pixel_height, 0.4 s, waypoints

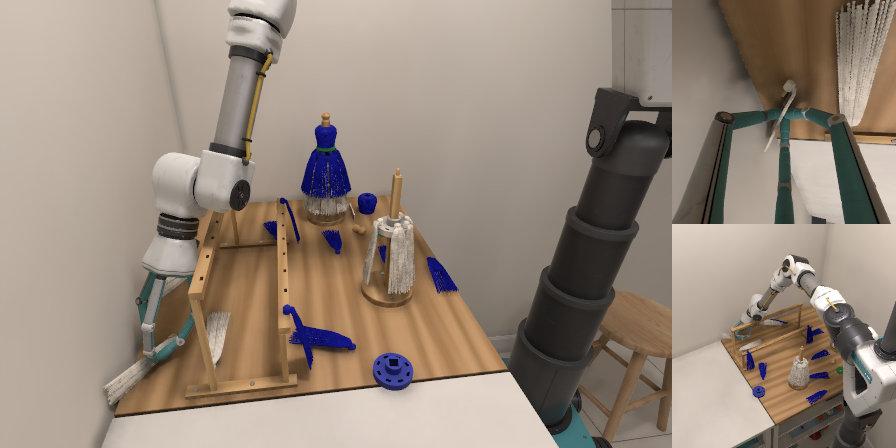R -291 495 438, -21 91 -37, 85 -1 -53, 1, tips 0 -9 199, 5 3 199, -4 4 200. Base. Camera 518, 0 49 87, 100 -1 0

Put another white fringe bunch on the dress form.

R155350028501499501499t500507498i492495497m507494497 B500500500
